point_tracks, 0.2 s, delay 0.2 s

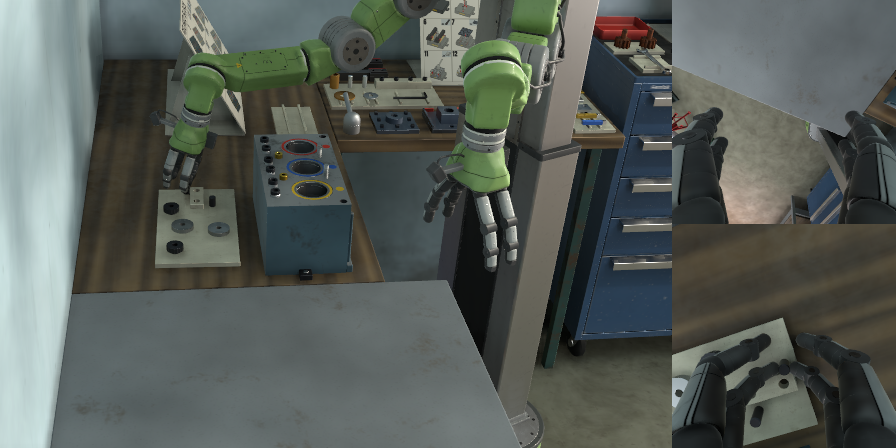R -333 -92 2040, -30 80 52, 17 -49 86, 26, tips 18 -21 147, 18 21 146, -18 13 147, -18 -13 147. L 196 16 1422, -6 86 51, -52 -46 72, 126, tips 18 74 147, 18 -74 147, -18 -74 147, -18 74 147. Base. Camera 1017, 6 -86 -51
0: (190.5, 131.6, 1.978)
1: (174.4, 184.7, 2.020)
2: (181.0, 174.9, 2.059)
3: (0.018, -0.021, 0.147)
4: (0.018, 0.021, 0.146)
5: (-0.018, 0.013, 0.147)
6: (-0.018, -0.013, 0.147)
10: (478.5, 161.3, 1.361)
11: (438.0, 211.2, 1.474)
12: (499.4, 257.9, 1.369)
13: (0.018, 0.074, 0.147)
14: (0.018, -0.074, 0.147)
15: (-0.018, -0.074, 0.147)
16: (-0.018, 0.074, 0.147)
base: (0.000, 0.000, 0.000)

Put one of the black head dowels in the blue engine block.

0: (190.6, 127.0, 1.971)
1: (174.4, 180.4, 2.014)
2: (181.1, 170.5, 2.053)
4: (0.018, 0.021, 0.147)
5: (-0.018, 0.007, 0.145)
6: (-0.018, -0.008, 0.145)
10: (478.5, 161.4, 1.361)
11: (438.0, 211.3, 1.474)
12: (499.4, 257.9, 1.369)
